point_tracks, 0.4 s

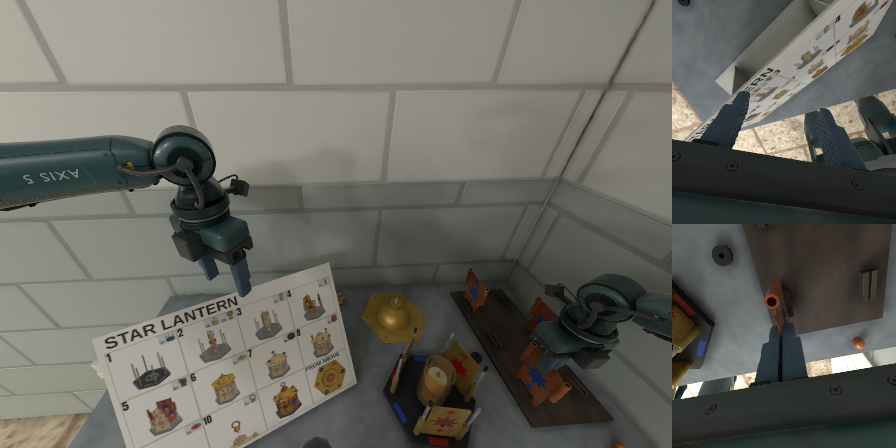R 434 292 478, 0 85 53, 100 -4 5, 1. L -183 94 392, -1 85 53, 89 25 -39, 68. Base. Camera 620, 0 -85 -53
0: (578.6, 329.8, 0.414)
1: (541.2, 365.3, 0.477)
2: (551.0, 364.6, 0.479)
10: (205.7, 217.2, 0.328)
11: (245.3, 287.9, 0.375)
12: (208.5, 269.9, 0.409)
base: (0.000, 0.000, 0.000)

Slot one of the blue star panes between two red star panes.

0: (597.8, 307.3, 0.381)
1: (555.1, 348.8, 0.444)
2: (564.8, 347.8, 0.446)
10: (205.6, 217.2, 0.328)
11: (245.3, 287.9, 0.375)
12: (208.4, 269.9, 0.409)
